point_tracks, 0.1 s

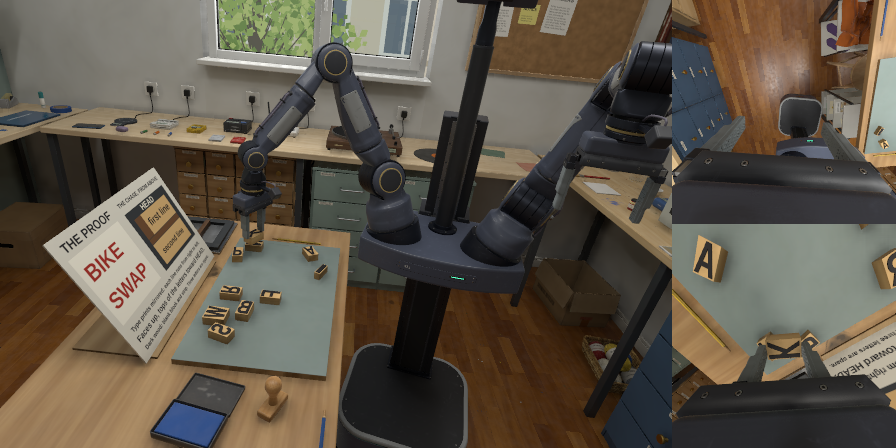R -237 19 1174, -8 89 45, -55 34 -76, 49. L 442 -27 691, -8 89 45, -96 -20 21, 110. Base. Camera 667, 8 -89 -45
0: (252.1, 190.9, 1.119)
1: (260.8, 225.3, 1.200)
2: (243.8, 233.8, 1.147)
10: (624.6, 137.6, 0.637)
11: (554.7, 200.0, 0.705)
12: (638.6, 214.6, 0.677)
base: (0.000, 0.000, 0.000)

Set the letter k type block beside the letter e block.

0: (236.9, 185.5, 1.144)
1: (247.7, 220.5, 1.220)
2: (227.9, 226.4, 1.178)
10: (624.6, 137.6, 0.637)
11: (554.8, 200.1, 0.705)
12: (638.6, 214.7, 0.677)
